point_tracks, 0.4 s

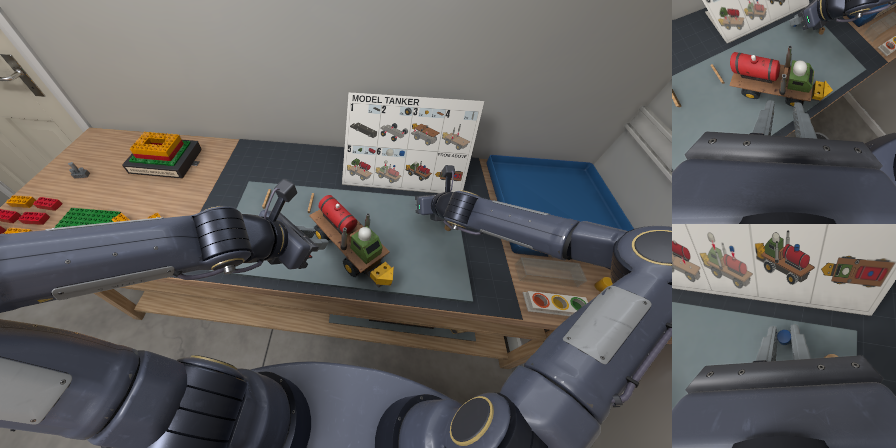R 267 -71 871, -10 -17 98, 99 -10 8, 19. L -41 30 580, 51 5 86, 69 57 -44, 27. Base. Camera 1501, 0 -61 -79
0: (441.2, 203.6, 0.754)
1: (416.7, 200.1, 0.870)
2: (429.2, 198.9, 0.873)
10: (273.3, 237.7, 0.477)
11: (322.4, 244.8, 0.569)
12: (306.9, 230.9, 0.590)
base: (0.000, 0.000, 0.000)

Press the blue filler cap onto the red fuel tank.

0: (437.6, 193.9, 0.703)
1: (413.1, 191.6, 0.819)
2: (419.7, 190.6, 0.822)
10: (273.4, 237.6, 0.477)
11: (322.5, 244.8, 0.569)
12: (306.9, 230.9, 0.590)
